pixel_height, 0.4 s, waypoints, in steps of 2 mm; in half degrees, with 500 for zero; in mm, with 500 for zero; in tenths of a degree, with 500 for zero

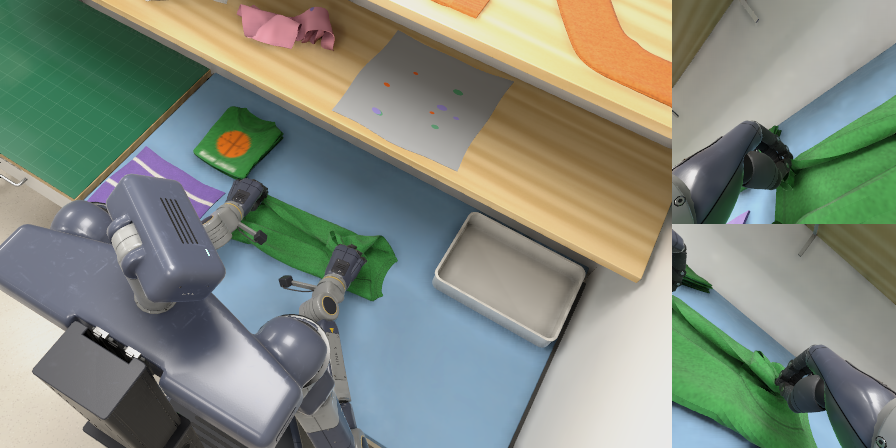R 98 1377 723, 20 87 46, 34 -50 80, 0, tips 14 53 119, 21 56 126, 3 54 124, -13 50 122, -28 51 109. L -125 1392 911, 19 87 46, -34 50 -80, 0, tips 17 -50 120, 22 -59 126, 5 -45 121, -13 -49 122, -28 -51 110. Base. Camera 2224, 5 86 52, 100 -6 0

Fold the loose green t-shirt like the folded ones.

R344257425497500501518t502474506i500512500m500510501r500514500l500517500 L260197417497500500517t498524505i499491499m498481504r500485500l500479500 B500500500
